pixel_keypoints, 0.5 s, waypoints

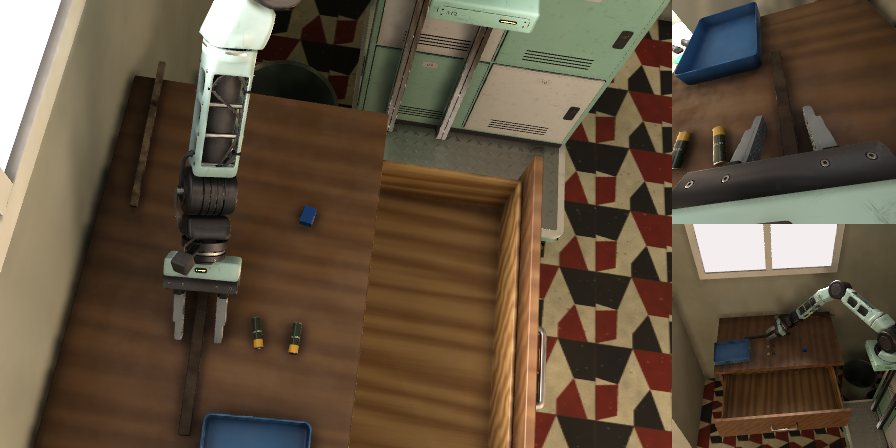R -213 168 1203, -10 97 21, -99 -9 -4, 50. Camera 1946, 8 -38 -92

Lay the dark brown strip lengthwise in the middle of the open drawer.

R368549499369661498356659500
